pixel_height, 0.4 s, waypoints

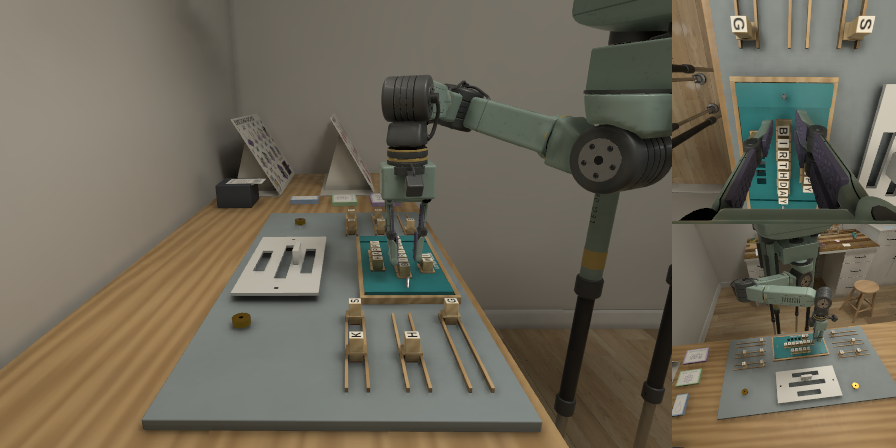R 114 255 665, 2 100 0, -100 2 2, 27. Base. Camera 340, 0 30 95, 100 2 0

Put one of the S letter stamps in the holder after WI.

R354282080500500502500 B500500500
